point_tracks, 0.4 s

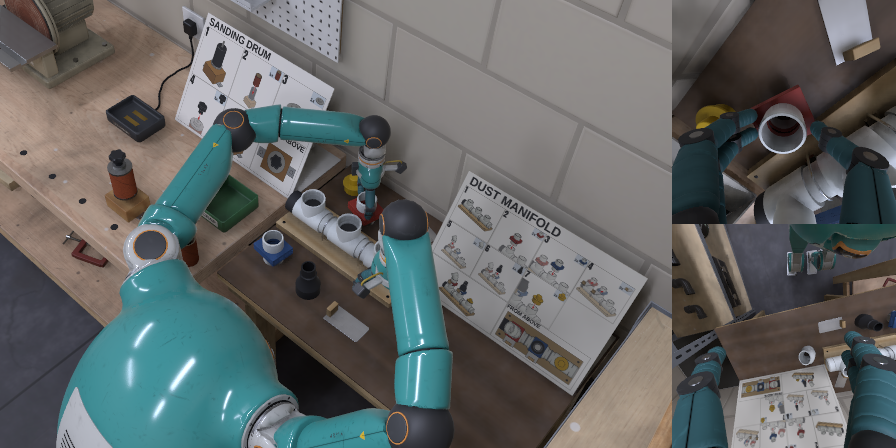R 92 150 1372, -4 64 76, -62 -62 49, 126, tips 0 -75 146, 12 74 147, -12 74 147. L 74 -53 1899, -4 62 78, 5 78 -62, 58, tips 0 38 146, 12 -37 147, -12 -37 147. Base. Camera 1478, 4 -65 -76
0: (395.3, 268.0, 1.281)
1: (416.9, 338.8, 1.337)
2: (361.5, 282.2, 1.408)
3: (0.000, -0.075, 0.146)
4: (0.012, 0.074, 0.147)
5: (-0.012, 0.074, 0.147)
10: (369.4, 166.7, 1.805)
11: (367.1, 213.4, 1.874)
12: (364.7, 188.2, 1.923)
13: (0.000, 0.038, 0.146)
14: (0.012, -0.037, 0.147)
15: (-0.012, -0.037, 0.147)
base: (0.000, 0.000, 0.000)

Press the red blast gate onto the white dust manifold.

10: (369.4, 166.7, 1.805)
11: (366.9, 210.8, 1.879)
12: (365.0, 190.6, 1.918)
13: (0.000, 0.029, 0.146)
14: (0.012, -0.029, 0.147)
15: (-0.012, -0.029, 0.147)
